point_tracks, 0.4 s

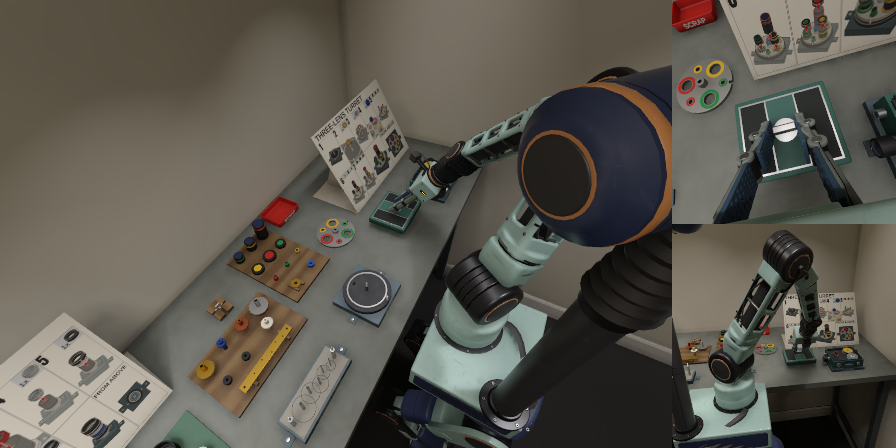R 199 -64 1038, -42 35 84, 53 -66 53, 31. Base. Camera 809, -10 -67 -74
0: (421.0, 186.3, 0.937)
1: (393.6, 208.0, 1.024)
2: (400.4, 198.0, 1.051)
base: (0.000, 0.000, 0.000)

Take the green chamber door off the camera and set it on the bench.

0: (420.3, 191.8, 0.952)
1: (395.5, 209.7, 1.048)
2: (398.1, 205.8, 1.058)
